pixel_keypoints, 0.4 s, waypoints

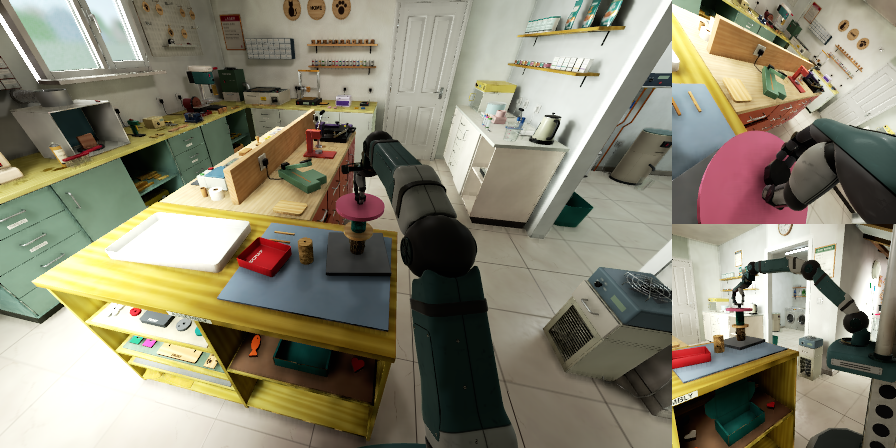R 81 -97 832, 0 81 59, -11 -59 80, 37, tips 15 19 124, 21 71 126, 4 70 126. Base. Head 0 36. Camera 1537, 0 -81 -59

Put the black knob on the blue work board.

R525406500524461508521452492t501506499i500494500m500496499 B500500500
